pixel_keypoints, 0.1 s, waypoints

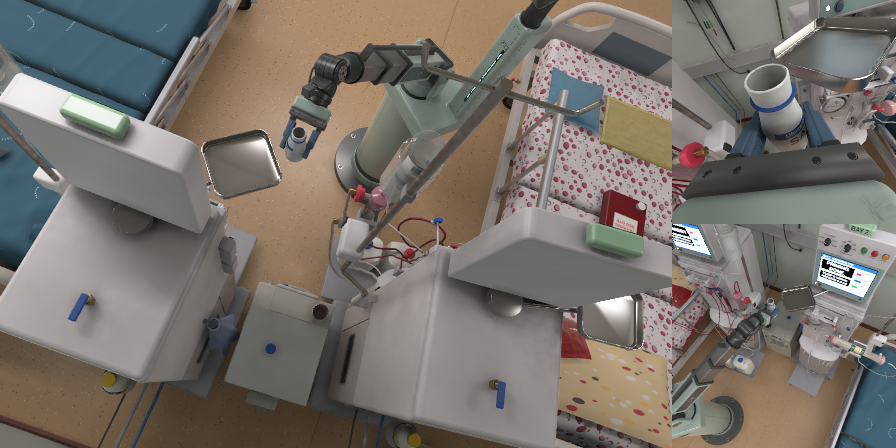R -105 -190 1196, -42 90 6, -91 -42 -1, 52. Camera 1889, 18 -30 -94

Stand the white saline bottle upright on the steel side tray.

R481283447470359446446341447
